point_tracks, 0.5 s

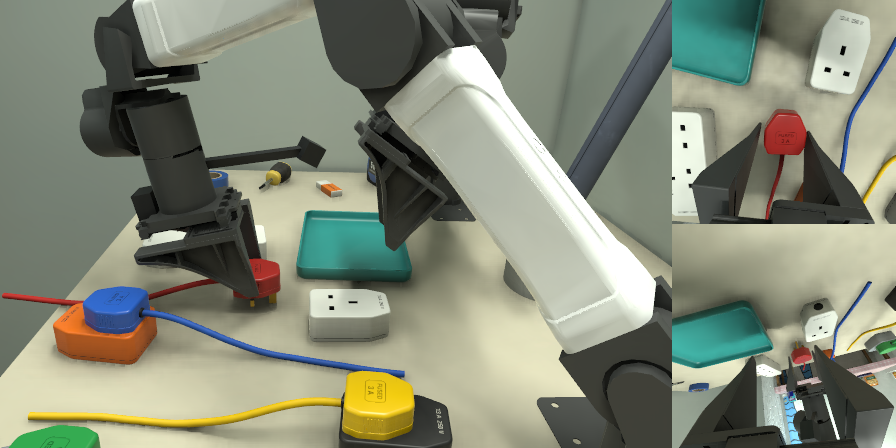R 62 4 575, -60 76 25, 0 31 -95, 75. L -89 53 564, 18 91 38, 5 38 -92, 57. Camera 307, 4 -92 -38
0: (464.0, 138.1, 0.545)
1: (387.4, 213.6, 0.620)
2: (396.6, 241.4, 0.530)
10: (222.5, 165.9, 0.518)
11: (248.6, 289.8, 0.528)
12: (255.5, 256.6, 0.599)

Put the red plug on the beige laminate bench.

0: (464.0, 138.2, 0.545)
1: (387.3, 213.8, 0.620)
2: (396.7, 241.4, 0.530)
10: (223.1, 172.5, 0.523)
11: (250.0, 299.6, 0.523)
12: (258.2, 258.9, 0.611)
